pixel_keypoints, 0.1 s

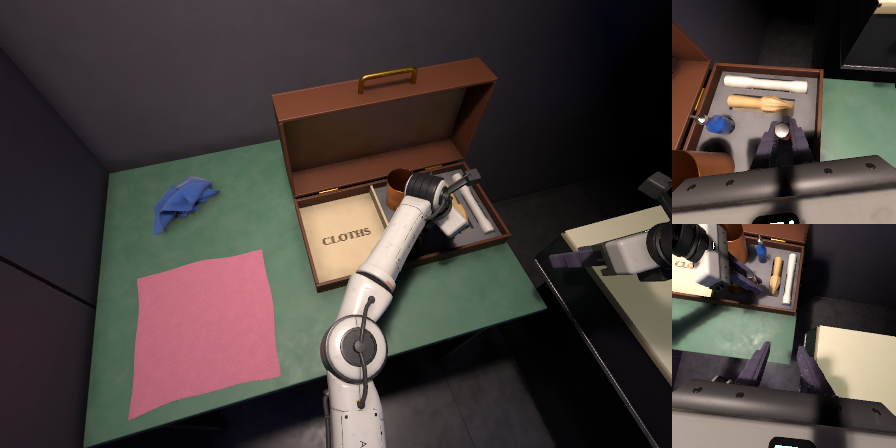R 433 60 623, -9 18 98, 96 -23 13, 50. L 280 -1 833, 46 22 86, 51 73 -46, 21. Base. Camera 1584, -1 -53 -85

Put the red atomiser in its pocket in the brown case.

R795537500 L605480505615504511610495499
